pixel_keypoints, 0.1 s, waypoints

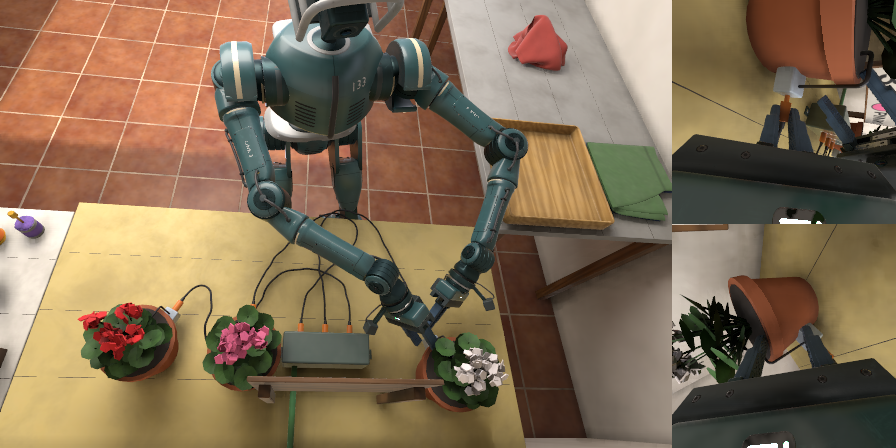R 208 276 859, 53 79 33, -53 0 85, 50. L 232 253 937, -54 83 18, -57 -20 -79, 13. Base. Camera 966, 12 -45 -88

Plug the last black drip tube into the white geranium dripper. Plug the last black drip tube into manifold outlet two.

R563622512596682518576670510 L619596496589654501592654490 B500500500
